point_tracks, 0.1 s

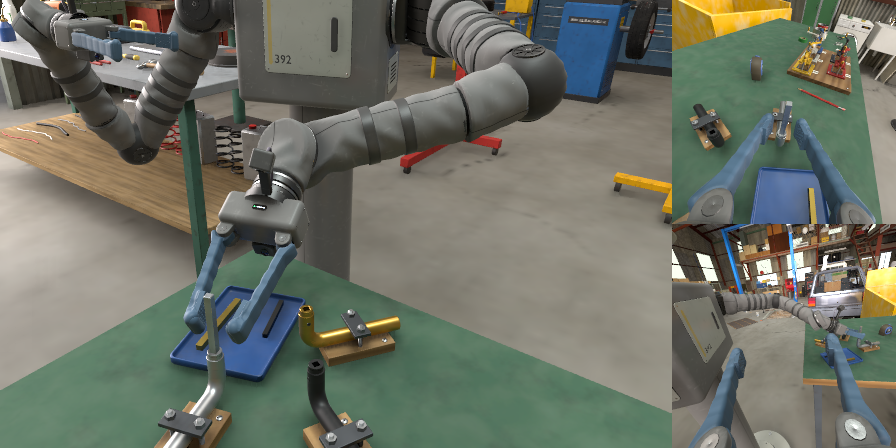R -330 -309 938, 90 26 -34, -42 38 -82, 124. L -127 105 583, -29 79 -54, -95 -15 28, 34. Camera 1326, 2 -89 -45
0: (92.3, 34.4, 0.979)
1: (172.2, 40.2, 0.998)
2: (112.9, 49.6, 0.879)
10: (257.7, 231.4, 0.648)
11: (195.2, 315.5, 0.591)
12: (239.4, 325.7, 0.576)

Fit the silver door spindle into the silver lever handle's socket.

10: (260.9, 226.1, 0.654)
11: (199.3, 308.9, 0.597)
12: (243.2, 318.8, 0.582)
